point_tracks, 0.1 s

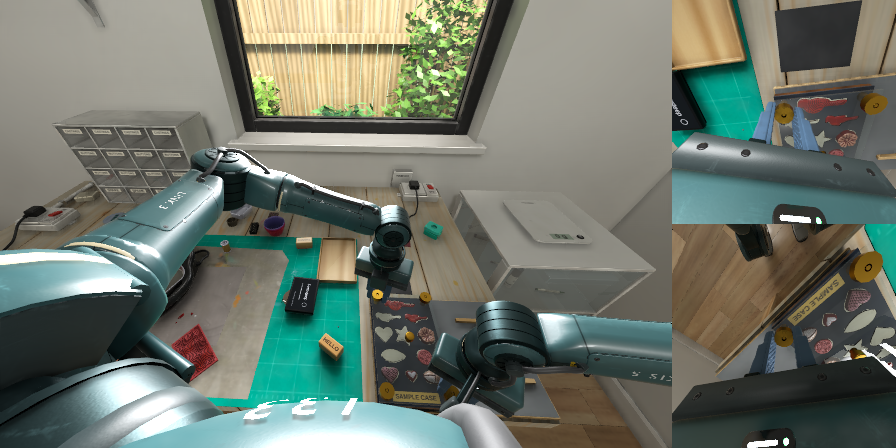R 201 290 413, 0 77 64, -83 -35 43, 24. L 98 165 565, -2 77 64, 92 26 -29, 24. Base. Head 28 40. Camera 542, 0 -77 -64
0: (478.4, 364.2, 0.337)
1: (465.8, 400.8, 0.403)
2: (439.0, 384.0, 0.422)
10: (384.2, 259.0, 0.488)
11: (385.9, 296.7, 0.559)
12: (367.5, 290.2, 0.571)
base: (0.000, 0.000, 0.000)
head: (0.482, 0.697)

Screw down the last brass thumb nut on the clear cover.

0: (478.0, 364.0, 0.337)
1: (460.4, 402.8, 0.401)
2: (444.2, 382.1, 0.425)
10: (384.3, 258.6, 0.489)
11: (382.4, 298.3, 0.555)
12: (371.0, 288.0, 0.576)
head: (0.479, 0.697)
